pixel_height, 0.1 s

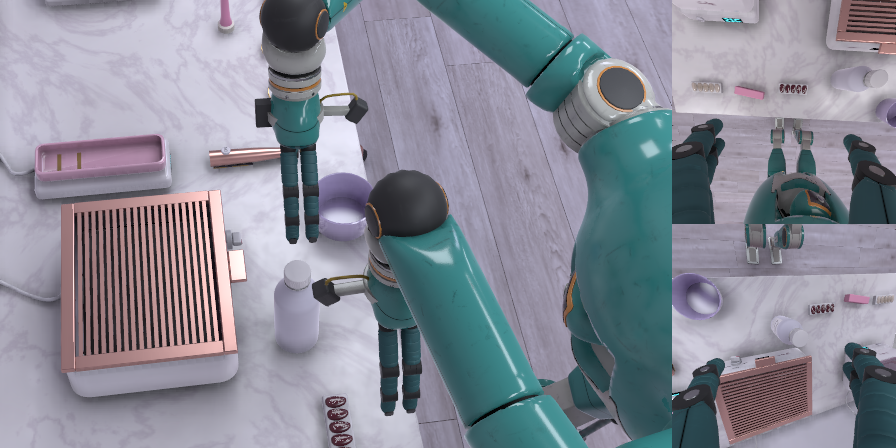R -10 1031 791, 2 96 -28, 11 -28 -95, 126, tips 0 -75 146, 12 74 147, -12 74 147. L 92 998 570, 0 100 0, -15 0 99, 126, tips 0 75 145, 12 -74 147, -12 -74 147. Camera 1278, 3 81 59, 100 -4 0

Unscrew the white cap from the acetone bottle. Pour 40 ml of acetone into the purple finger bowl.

R297209247511501498500 L386339279500500500500
